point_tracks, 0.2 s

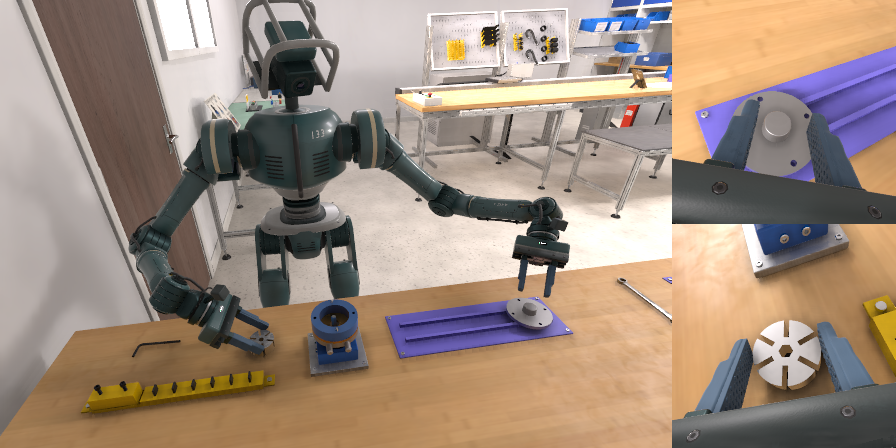R -168 250 748, 81 51 30, 2 48 -88, 55. L 458 149 780, -36 86 -36, -88 -19 43, 42. Base. Camera 604, -4 -87 -48
0: (209.2, 312.4, 0.712)
1: (261.9, 323.0, 0.781)
2: (255.9, 349.4, 0.715)
10: (540.3, 241.8, 0.824)
11: (518.3, 284.0, 0.794)
12: (548.6, 291.2, 0.767)
base: (0.000, 0.000, 0.000)

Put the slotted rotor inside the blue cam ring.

0: (209.2, 312.3, 0.712)
1: (261.5, 324.5, 0.776)
2: (256.2, 347.4, 0.719)
10: (540.4, 241.7, 0.824)
11: (518.3, 283.9, 0.794)
12: (548.7, 291.1, 0.767)
